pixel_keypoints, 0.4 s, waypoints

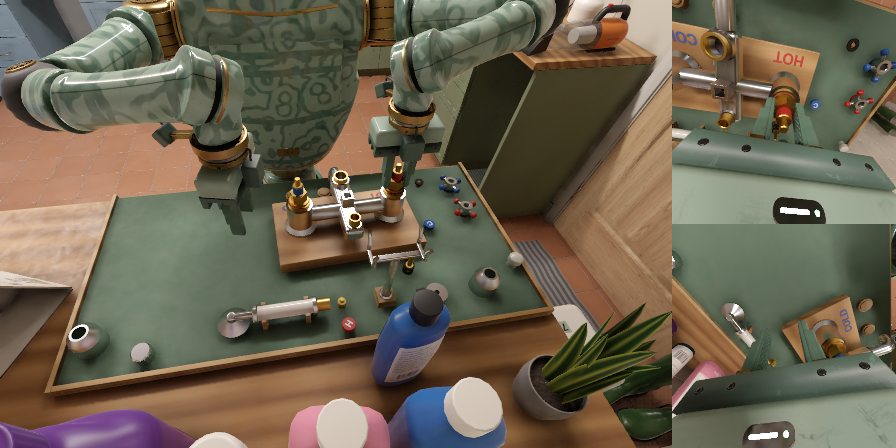R -147 -13 534, -2 65 76, 8 -76 65, 39. L 110 -82 625, -3 65 76, 99 -11 13, 26. Base. Camera 1440, 3 -65 -76

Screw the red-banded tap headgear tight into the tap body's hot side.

R388395500 L571349503574432504544436502 B500500500
